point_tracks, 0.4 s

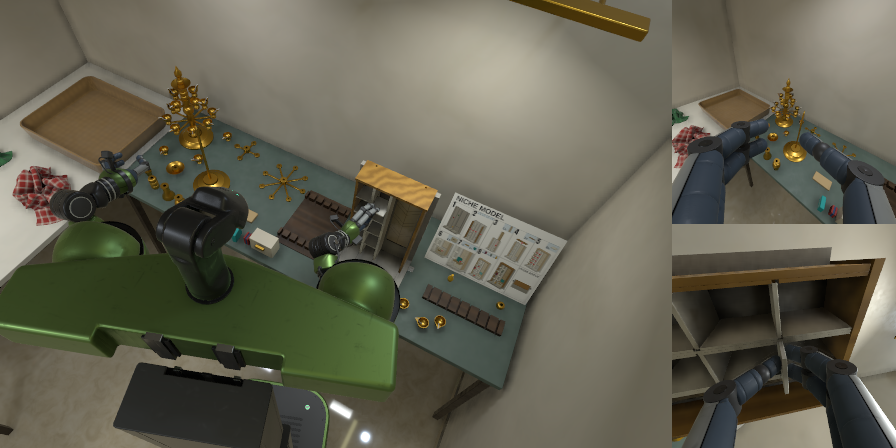R 124 -45 1403, 70 -65 31, -3 -46 -89, 0, tips 0 -10 145, 12 8 147, -12 8 146. L -570 -177 1164, -14 -58 80, 99 -7 13, 34, tips 0 26 145, 12 -25 147, -12 -25 146. Base. Camera 2276, 6 -56 -83
0: (347.4, 233.1, 1.365)
1: (372.0, 210.9, 1.412)
2: (372.3, 208.0, 1.394)
3: (0.000, -0.010, 0.145)
4: (0.012, 0.008, 0.147)
5: (-0.012, 0.008, 0.146)
10: (116.5, 180.7, 1.068)
11: (138.6, 158.3, 1.167)
12: (118.1, 159.2, 1.160)
13: (0.000, 0.026, 0.145)
14: (0.012, -0.025, 0.147)
15: (-0.012, -0.025, 0.146)
base: (0.000, 0.000, 0.000)

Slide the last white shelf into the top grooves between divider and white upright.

0: (346.8, 234.2, 1.363)
1: (371.5, 212.6, 1.413)
2: (371.8, 208.4, 1.388)
3: (0.000, -0.014, 0.144)
4: (0.012, 0.012, 0.146)
5: (-0.012, 0.013, 0.146)
10: (116.5, 180.7, 1.068)
11: (138.5, 158.4, 1.167)
12: (118.1, 159.3, 1.160)
